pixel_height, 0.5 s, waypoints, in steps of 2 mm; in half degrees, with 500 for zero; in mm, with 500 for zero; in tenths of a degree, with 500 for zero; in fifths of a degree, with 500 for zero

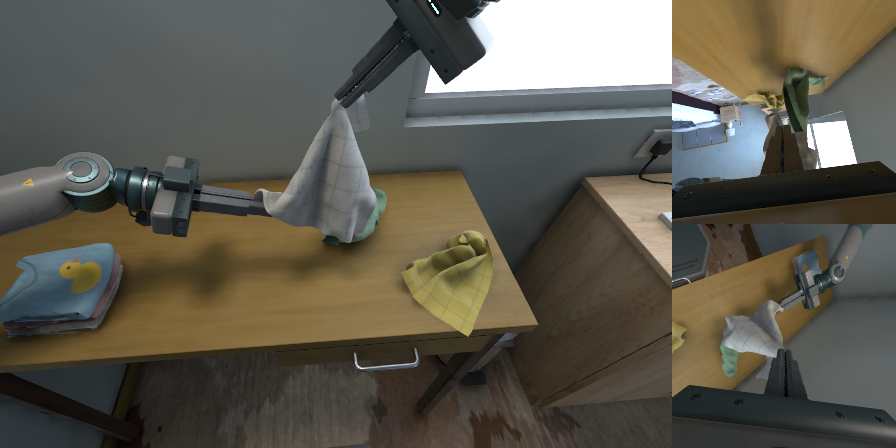R 17 215 416, -57 77 29, -64 -64 42, 2. L -117 406 392, 94 33 13, -12 -4 99, 2. Base. Head -5 49. Camera 1419, 0 75 66, 100 0 0

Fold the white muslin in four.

R347119581469522522499 L241186533505494532498 E500500
